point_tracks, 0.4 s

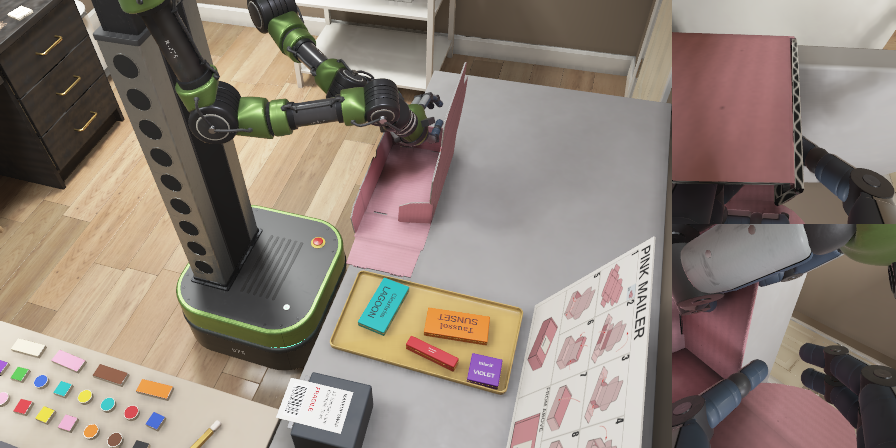R 234 -256 1512, 55 -33 77, -27 -94 -21, 26, tips 0 -22 146, 12 21 147, -12 21 147. L 199 -215 1576, 68 62 40, 36 -75 55, 6, tips 0 12 145, 12 -12 146, -12 -10 146. Base. Camera 1096, -9 -66 -75
0: (411.8, 124.4, 1.419)
1: (437.5, 123.0, 1.517)
2: (432.8, 103.9, 1.507)
3: (0.000, -0.022, 0.146)
4: (0.012, 0.021, 0.147)
5: (-0.012, 0.021, 0.147)
10: (385.1, 100.8, 1.528)
11: (418.3, 131.4, 1.583)
12: (415.2, 138.6, 1.569)
13: (0.000, 0.012, 0.145)
14: (0.012, -0.012, 0.146)
15: (-0.012, -0.010, 0.146)
base: (0.000, 0.000, 0.000)

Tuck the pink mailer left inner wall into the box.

0: (414.3, 127.4, 1.422)
1: (438.0, 125.2, 1.521)
2: (432.9, 106.1, 1.511)
10: (384.8, 100.8, 1.528)
11: (417.8, 132.2, 1.582)
12: (415.4, 137.7, 1.571)
13: (0.000, 0.007, 0.143)
14: (0.012, -0.011, 0.146)
15: (-0.012, -0.002, 0.143)
